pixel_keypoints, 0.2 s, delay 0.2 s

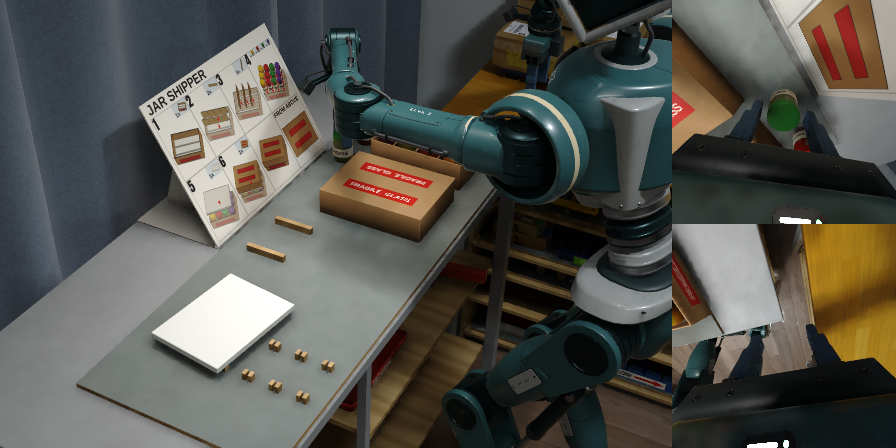R 437 -308 2163, 0 82 58, 51 -50 70, 60. L 14 -189 2094, 0 81 58, -25 -56 79, 58. Base. Camera 1120, 0 -82 -58

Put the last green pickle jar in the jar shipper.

R704212500 L506288500502355496509375504 B500500500
